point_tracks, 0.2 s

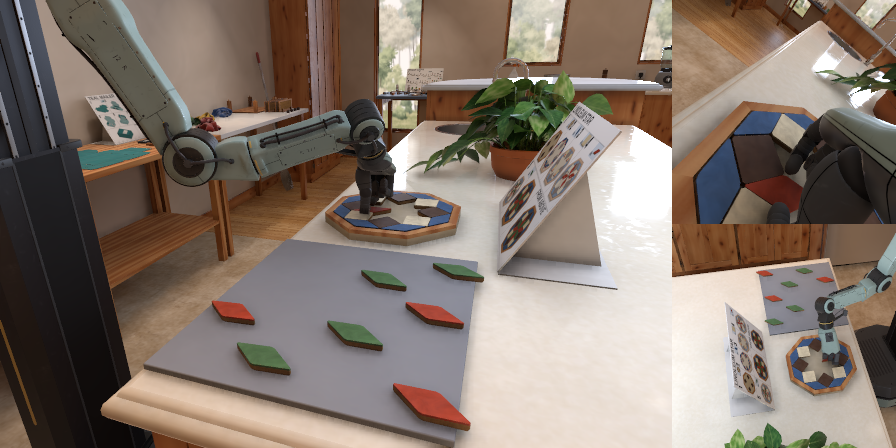R 85 -35 1076, 3 93 37, 34 -35 87, 23, tips 22 27 129, 23 84 131, 8 54 76, -14 52 68. Base. Camera 1297, -3 -93 -36
0: (370.0, 160.4, 1.032)
1: (367.5, 211.7, 1.058)
2: (372.2, 206.0, 1.095)
3: (0.022, 0.027, 0.129)
4: (0.023, 0.084, 0.131)
5: (0.008, 0.054, 0.076)
6: (-0.014, 0.052, 0.068)
base: (0.000, 0.000, 0.000)

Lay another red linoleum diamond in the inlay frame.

0: (369.5, 157.3, 1.028)
1: (366.9, 209.0, 1.052)
2: (371.9, 203.1, 1.091)
3: (0.022, 0.025, 0.129)
4: (0.022, 0.086, 0.131)
5: (0.008, 0.053, 0.076)
